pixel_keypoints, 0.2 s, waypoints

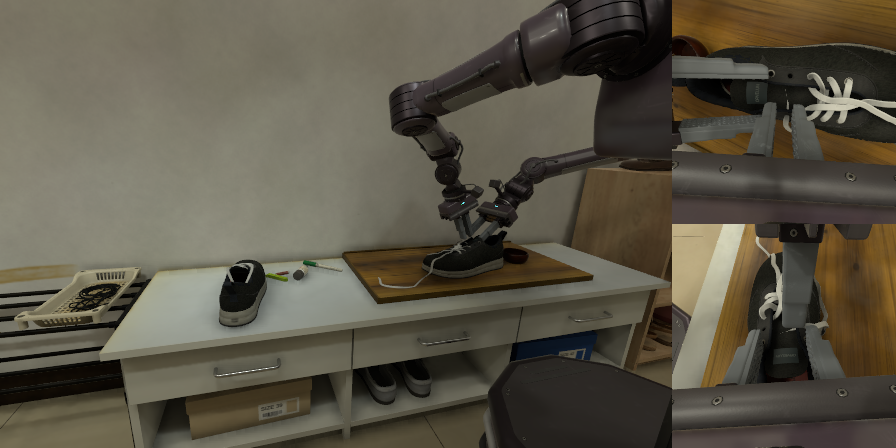R 443 33 1005, -72 68 -14, -40 -24 88, 40. L 407 29 1001, 37 89 28, -86 44 -26, 14. Base. Camera 808, 2 -97 -25

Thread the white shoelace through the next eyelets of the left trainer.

R663478501645519506632514497 L624460485627515497633510495 B500500500
